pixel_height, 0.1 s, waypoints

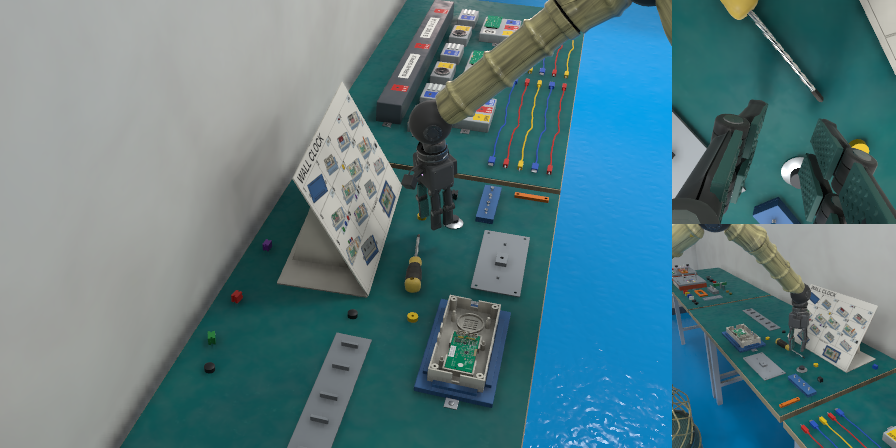R 219 1029 1480, 12 99 5, -42 0 91, 38. Base. Camera 1105, 0 58 81, 100 0 0

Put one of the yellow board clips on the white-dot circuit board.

R430200055505520489500
